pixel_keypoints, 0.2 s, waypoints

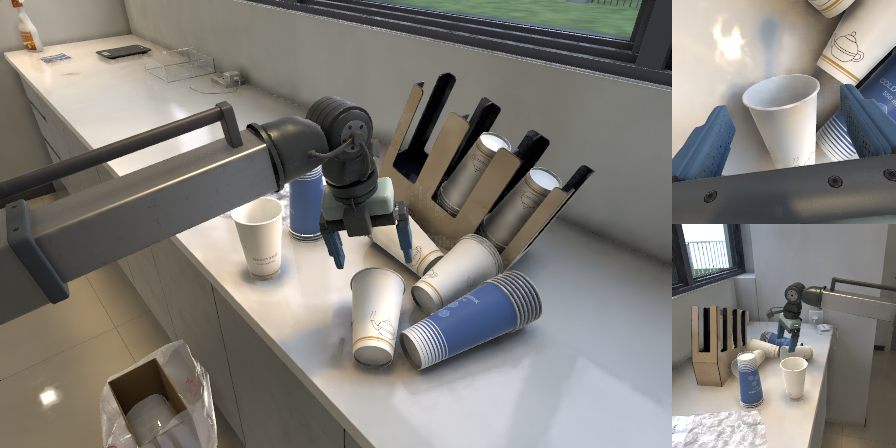R 56 46 703, 24 75 61, 96 -11 -25, 94. Camera 536, -2 -84 -55

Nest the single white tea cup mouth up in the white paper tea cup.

R502467526498564523566543509
